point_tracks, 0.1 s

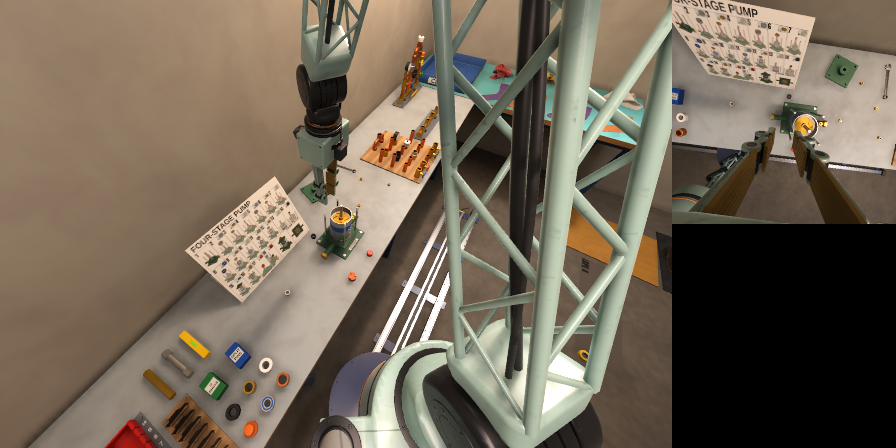R -30 -100 789, 0 57 82, 55 -69 47, 36. Base. Head -2 55. Camera 1762, 0 -58 -82
0: (324.4, 163.5, 0.690)
1: (320.8, 197.5, 0.776)
2: (330.6, 186.6, 0.802)
base: (0.000, 0.000, 0.000)
head: (-0.038, 0.955)

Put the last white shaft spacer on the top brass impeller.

0: (312.1, 173.1, 0.668)
1: (309.6, 207.5, 0.752)
2: (320.1, 196.0, 0.779)
